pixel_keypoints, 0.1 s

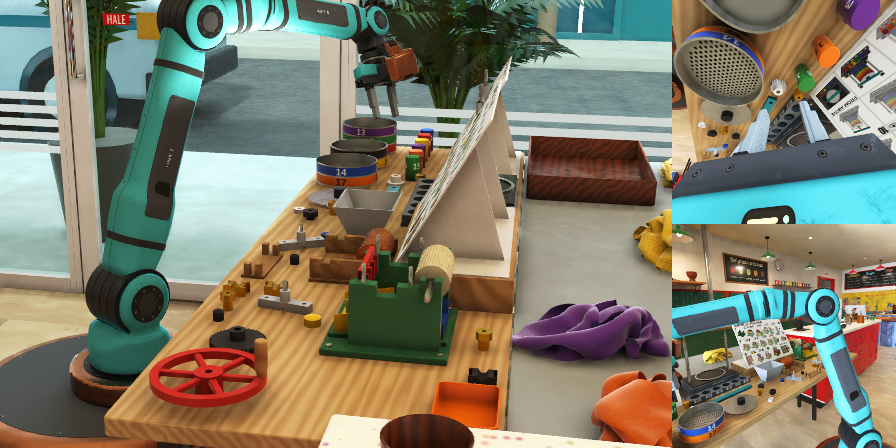R 122 -274 2469, 20 98 -6, 87 -15 46, 43. Base. Camera 1414, 1 -96 -30

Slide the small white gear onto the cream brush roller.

R550277488541349489566348482 B500500500
